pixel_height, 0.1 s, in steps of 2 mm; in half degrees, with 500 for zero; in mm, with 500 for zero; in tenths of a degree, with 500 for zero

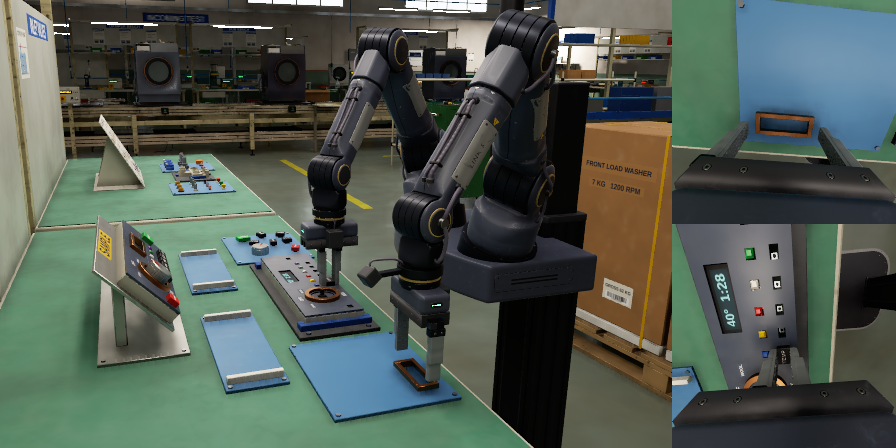R -11 434 1251, 0 100 -1, 94 0 33, 17. L 129 439 896, 0 100 0, -33 0 94, 100. Base. Camera 1302, 0 24 97, 100 -1 0

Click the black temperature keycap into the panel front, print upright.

R328276435500500500492 L415356432 B500500500
